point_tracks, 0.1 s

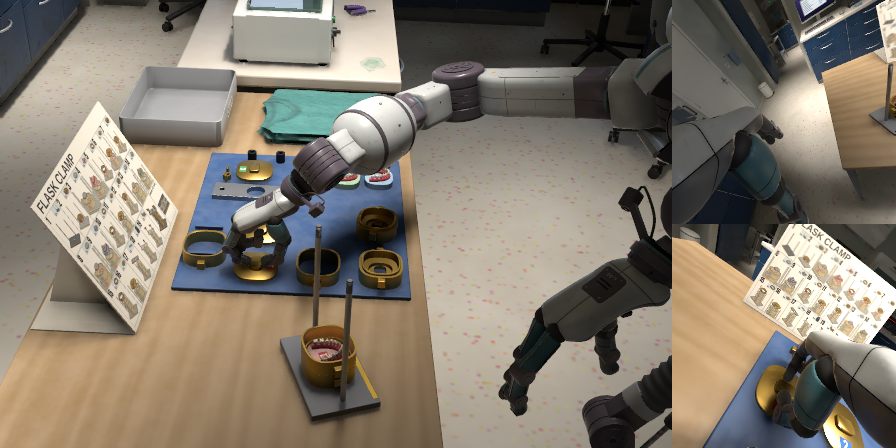R -162 80 1697, -8 84 54, -100 -7 -3, 7, tips 24 38 134, 26 76 136, 9 55 80. L 273 185 1021, -5 84 54, 91 -18 36, 119, tips 22 14 152, 30 -130 154, 6 -130 154. Base. Camera 1019, 4 -84 -54
0: (256.0, 212.0, 1.632)
1: (261.2, 263.2, 1.697)
2: (247.7, 262.2, 1.696)
3: (0.024, 0.038, 0.134)
4: (0.026, 0.076, 0.136)
5: (0.009, 0.055, 0.080)
10: (582.1, 297.5, 0.956)
11: (607.4, 362.1, 1.046)
12: (513.4, 390.9, 0.995)
13: (0.022, 0.014, 0.152)
14: (0.030, -0.130, 0.154)
15: (0.006, -0.130, 0.154)
base: (0.000, 0.000, 0.000)

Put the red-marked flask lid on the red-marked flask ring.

0: (256.4, 209.5, 1.629)
1: (259.8, 260.7, 1.693)
2: (249.8, 260.0, 1.693)
3: (0.026, 0.054, 0.126)
4: (0.030, 0.060, 0.128)
5: (0.008, 0.055, 0.080)
10: (582.5, 297.5, 0.955)
11: (607.8, 362.2, 1.046)
12: (513.8, 390.9, 0.995)
